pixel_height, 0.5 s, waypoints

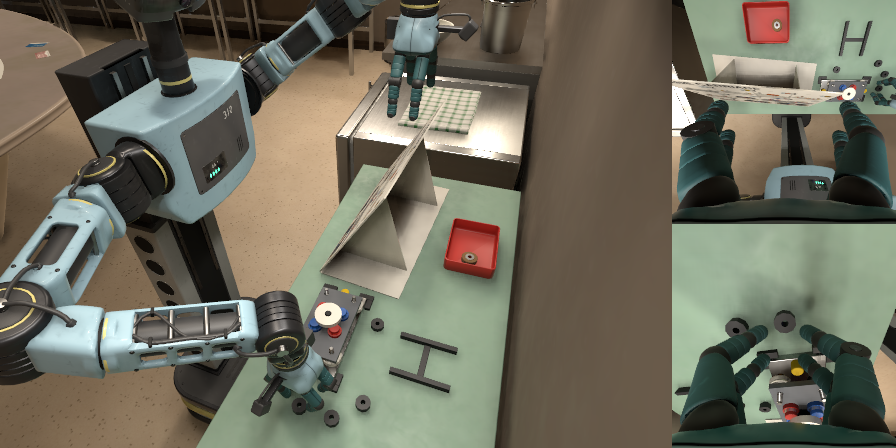R -87 689 349, 6 99 9, -86 1 50, 32, tips 18 -24 131, 19 24 131, -19 24 131, -19 -24 131. L 119 327 702, 0 100 0, -37 0 -93, 112, tips 19 66 131, 19 -66 131, -19 -66 131, -19 66 131. Base. Camera 729, -3 67 75, 100 5 0

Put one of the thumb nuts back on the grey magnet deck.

R303394018500500500501t500500500i500500501m500500500r500500500 L411093402500500500500
